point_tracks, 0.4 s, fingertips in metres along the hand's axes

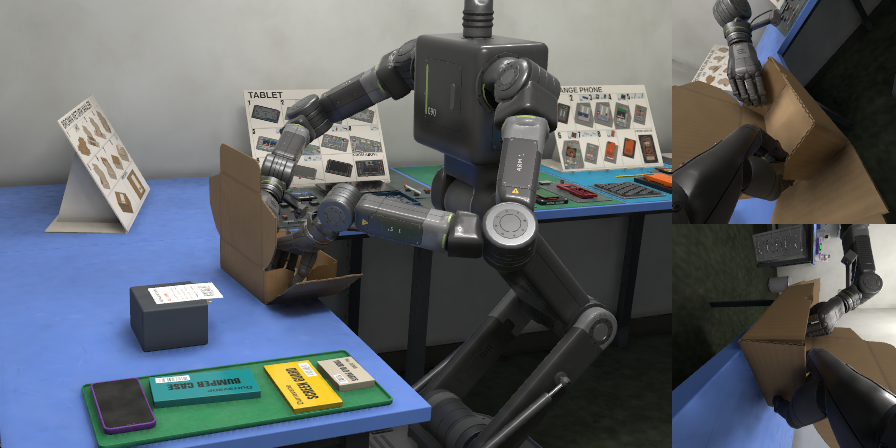R -201 57 1898, -65 73 -18, 48 22 -85, 17, tips 17 36 123, 22 70 126, 4 67 125, -13 63 122, -27 64 109. L -96 128 1729, -32 94 12, 52 28 -81, 0, tips 15 -37 124, 21 -51 124, 5 -49 125, -12 -49 121, -28 -49 109. Base. Camera 623, 4 -96 -28
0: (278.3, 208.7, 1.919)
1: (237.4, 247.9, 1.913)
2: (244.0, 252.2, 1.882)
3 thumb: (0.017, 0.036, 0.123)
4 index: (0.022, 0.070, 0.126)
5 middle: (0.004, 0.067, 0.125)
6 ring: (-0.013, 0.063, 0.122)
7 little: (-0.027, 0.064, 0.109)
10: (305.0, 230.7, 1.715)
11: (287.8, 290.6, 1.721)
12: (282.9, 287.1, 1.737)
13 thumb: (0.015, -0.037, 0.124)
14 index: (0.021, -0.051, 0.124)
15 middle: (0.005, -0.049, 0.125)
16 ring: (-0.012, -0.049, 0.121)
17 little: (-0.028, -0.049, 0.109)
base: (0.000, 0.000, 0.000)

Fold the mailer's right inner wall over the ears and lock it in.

0: (276.6, 207.4, 1.922)
1: (236.9, 247.2, 1.911)
2: (240.6, 249.7, 1.893)
3 thumb: (0.018, 0.058, 0.113)
4 index: (0.020, 0.048, 0.119)
5 middle: (0.005, 0.057, 0.121)
6 ring: (-0.012, 0.059, 0.121)
7 little: (-0.027, 0.065, 0.109)
10: (305.3, 239.2, 1.719)
11: (289.4, 299.3, 1.724)
12: (284.6, 296.0, 1.740)
13 thumb: (0.017, -0.054, 0.118)
14 index: (0.021, -0.045, 0.122)
15 middle: (0.005, -0.045, 0.123)
17 little: (-0.027, -0.049, 0.109)
